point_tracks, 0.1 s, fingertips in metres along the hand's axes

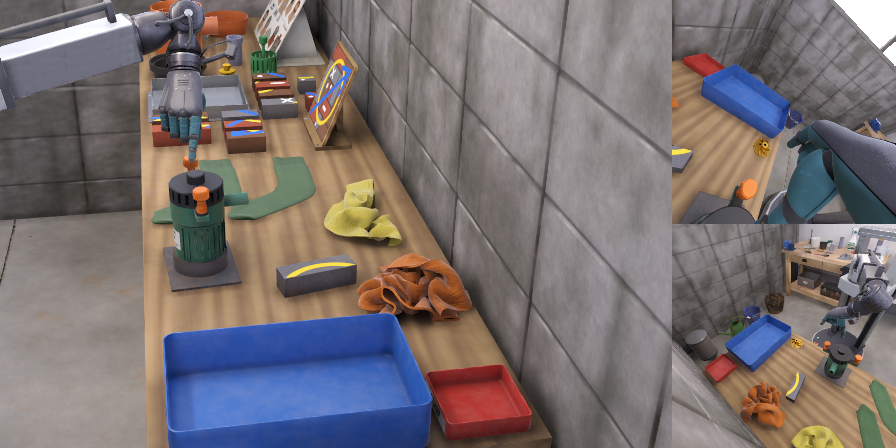R -262 -145 1760, 0 88 47, 3 47 -88, 65, tips 15 -10 122, 16 103 119, 6 37 87, -9 31 78, -19 33 70. Base. Camera 990, 1 -89 -46
0: (188.7, 82.6, 1.703)
1: (195.6, 135.5, 1.797)
2: (191.1, 153.7, 1.722)
3 thumb: (0.015, -0.010, 0.122)
4 index: (0.016, 0.103, 0.119)
5 middle: (0.006, 0.037, 0.087)
6 ring: (-0.009, 0.031, 0.078)
7 little: (-0.019, 0.033, 0.070)
base: (0.000, 0.000, 0.000)

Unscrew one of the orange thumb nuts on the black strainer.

0: (190.8, 87.2, 1.709)
1: (196.7, 140.1, 1.802)
2: (191.2, 158.0, 1.726)
5 middle: (0.006, 0.036, 0.087)
7 little: (-0.018, 0.033, 0.070)
